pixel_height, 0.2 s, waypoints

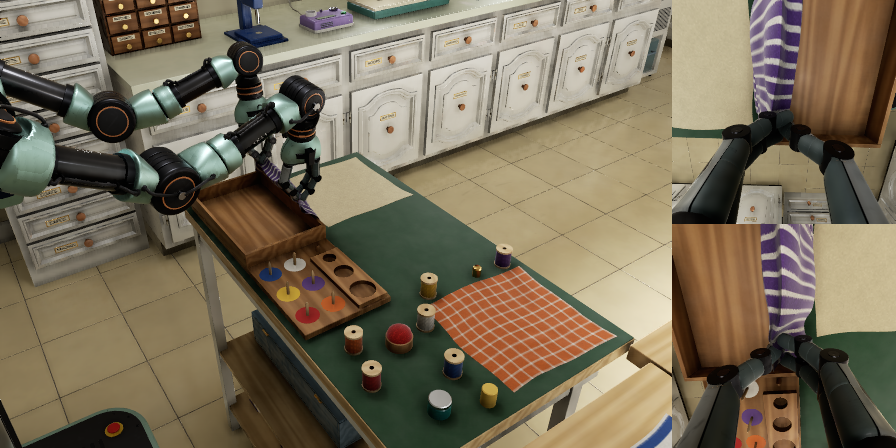R -95 716 1192, -8 99 11, 85 0 53, 0, tips 0 -11 146, 12 1 147, -12 2 147. L -199 708 1347, 7 99 -12, -85 -1 -53, 0, tips 0 3 144, 12 2 146, -12 -7 146. Base. Camera 827, -1 56 83, 100 2 0

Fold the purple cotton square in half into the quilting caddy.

R297190115500500499500t500528485i500480489m500480489 L257155122501500499500t500479487i500516491m500518491 B454495500
